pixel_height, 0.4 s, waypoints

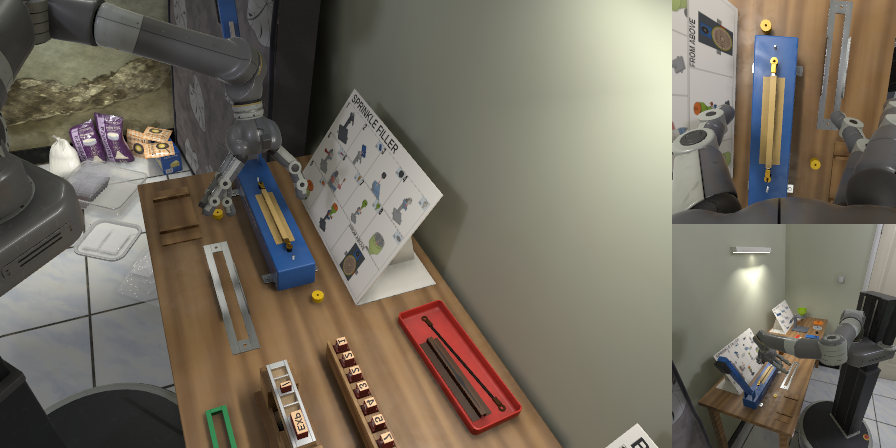R -110 727 876, 18 91 -36, -92 3 -38, 134, tips 0 -81 176, 30 125 157, 0 77 178, -30 124 157. Base. Camera 868, 4 67 74, 100 -6 0

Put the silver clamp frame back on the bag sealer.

R246221125496501502472t500512500i500500500m500482500r500500500 B500500500
